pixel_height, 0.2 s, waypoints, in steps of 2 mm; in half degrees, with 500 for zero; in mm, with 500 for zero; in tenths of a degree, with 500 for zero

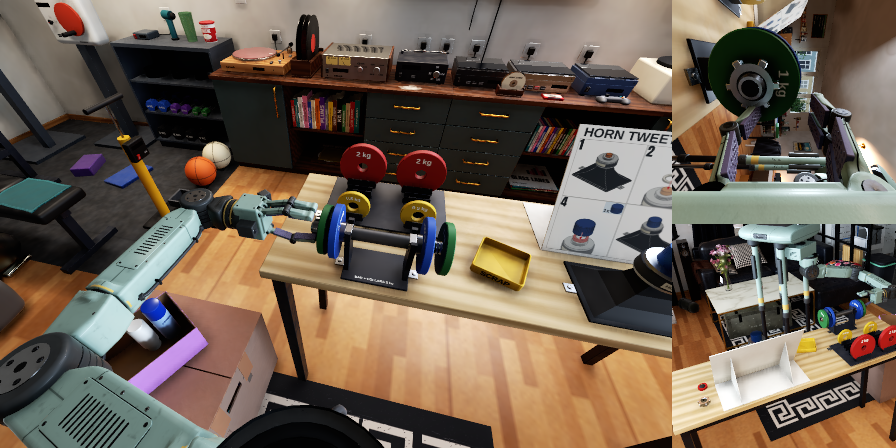R -57 411 420, 98 -1 -22, 0 -100 2, 65. Base. Camera 1351, 0 70 72, 100 0 0

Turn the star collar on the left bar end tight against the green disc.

R311226458500500501501 B500500500
